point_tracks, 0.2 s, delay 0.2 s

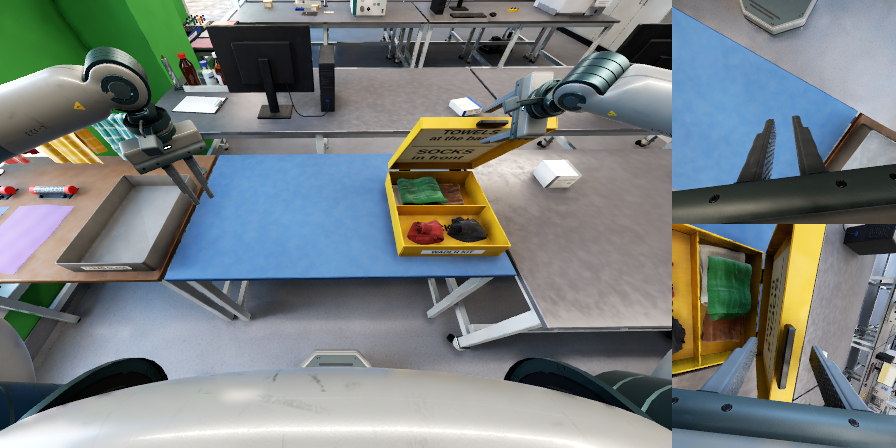R 438 -283 643, 0 -16 99, 0 -99 -16, 74. L -333 -71 555, 0 58 82, -79 50 -35, 24. Base. Head 0 54. Camera 787, 0 -58 -81
0: (521.8, 110.1, 0.524)
1: (485.7, 141.6, 0.650)
2: (489.2, 106.8, 0.636)
10: (171.8, 154.1, 0.457)
11: (191.5, 198.3, 0.547)
12: (209.3, 190.3, 0.562)
base: (0.000, 0.000, 0.000)
head: (0.000, 0.949)

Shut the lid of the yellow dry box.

0: (514.5, 123.3, 0.544)
1: (480.7, 150.8, 0.670)
2: (484.3, 117.2, 0.654)
10: (171.5, 154.3, 0.456)
11: (191.3, 198.5, 0.546)
12: (209.1, 190.4, 0.562)
